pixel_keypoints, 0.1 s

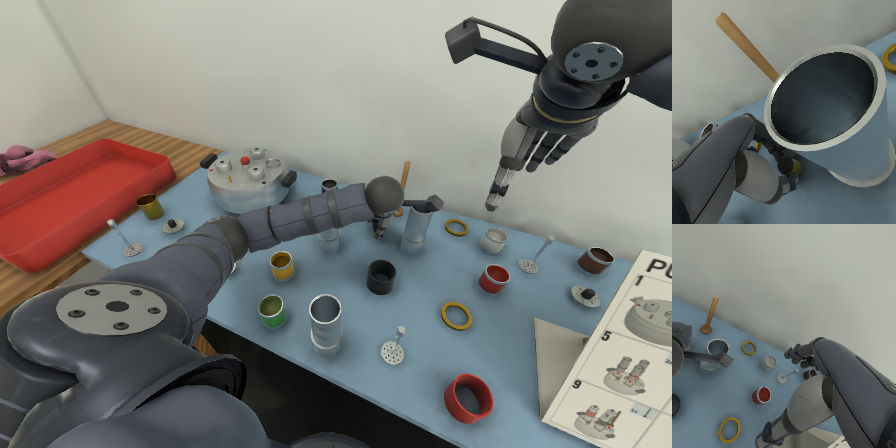R 234 -62 382, 0 71 71, 57 -58 58, 96, tips 15 -12 123, 21 106 124, 4 106 125, -13 107 122, -28 104 102. L 111 15 708, 0 71 70, -8 70 -71, 17, tips 15 -29 124, 24 -61 125, 6 -63 125, -10 -40 66, -21 -39 59. Base. Head 35 45. Camera 534, 0 -71 -71

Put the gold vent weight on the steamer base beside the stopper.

R713297500 L547452498542511506541502491t501492498i500502499m500504499r500500497l500500497 B500500500
